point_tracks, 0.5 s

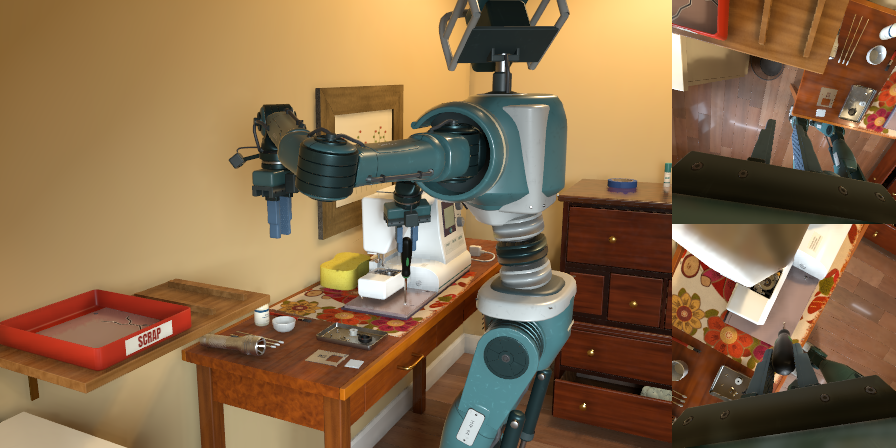R 181 57 1761, 3 89 46, 98 -11 15, 25. L -107 12 1318, 1 98 22, 48 -20 85, 24. Base. Camera 1382, -2 -98 -21
0: (406.3, 202.9, 1.707)
1: (396.8, 246.0, 1.758)
2: (413.8, 244.0, 1.765)
10: (277.4, 167.1, 1.292)
11: (285.6, 226.7, 1.337)
12: (272.9, 231.4, 1.299)
base: (0.000, 0.000, 0.000)

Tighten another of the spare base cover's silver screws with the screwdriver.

0: (405.5, 203.0, 1.705)
1: (404.0, 247.0, 1.751)
2: (405.5, 243.2, 1.768)
10: (277.5, 167.3, 1.292)
11: (285.7, 226.8, 1.337)
12: (272.9, 231.6, 1.299)
